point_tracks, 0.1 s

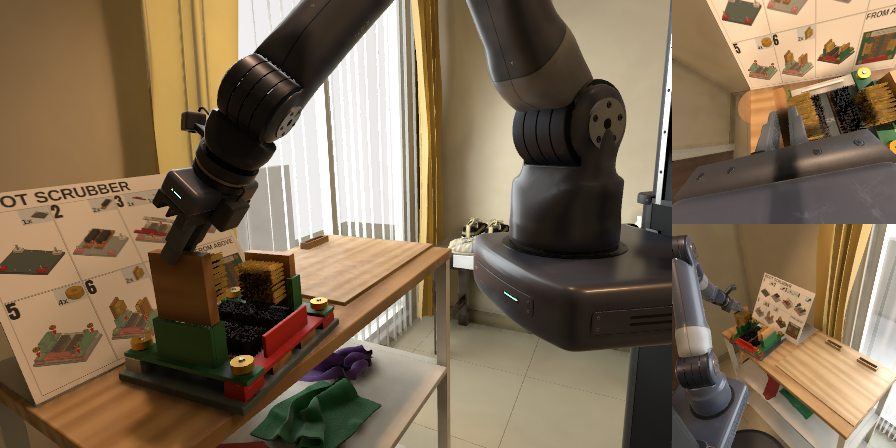R -198 33 525, -54 72 43, 42 -21 88, 15. Base. Camera 314, -6 -98 -20
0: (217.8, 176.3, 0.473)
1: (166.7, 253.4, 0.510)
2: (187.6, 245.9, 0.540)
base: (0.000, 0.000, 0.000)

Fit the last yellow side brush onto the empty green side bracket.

0: (220.6, 176.6, 0.474)
1: (174.1, 251.9, 0.517)
2: (186.1, 247.6, 0.535)
